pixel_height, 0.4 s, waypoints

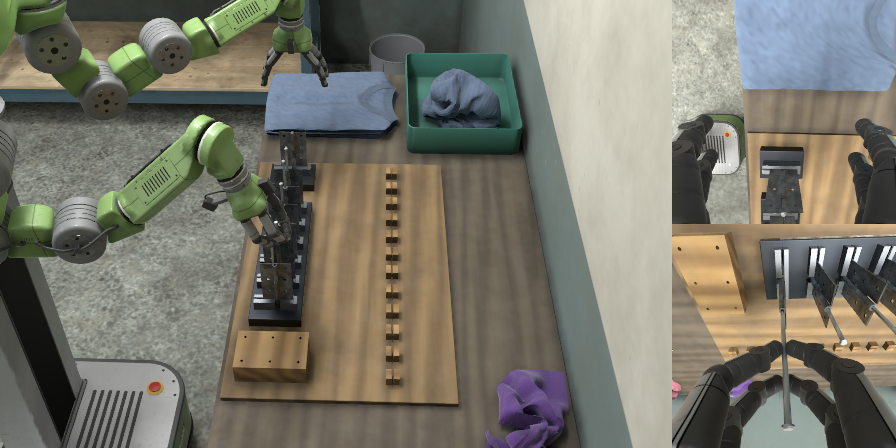R -130 1126 1193, 42 91 0, 4 -2 100, 1, tips 18 -8 147, 18 9 148, -18 5 146, -18 -7 146. L -119 1152 1786, 0 100 7, 100 0 -4, 126, tips 19 74 146, 18 -74 147, -18 -74 146, -18 74 147. Base. Camera 1369, -1 68 74, 100 2 0

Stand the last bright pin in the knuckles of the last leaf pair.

R279238234500500500499t500505498i500491497m500497499r500504498 L294076217500500500500t500500500i500501500m500500500r500500500 B500500500
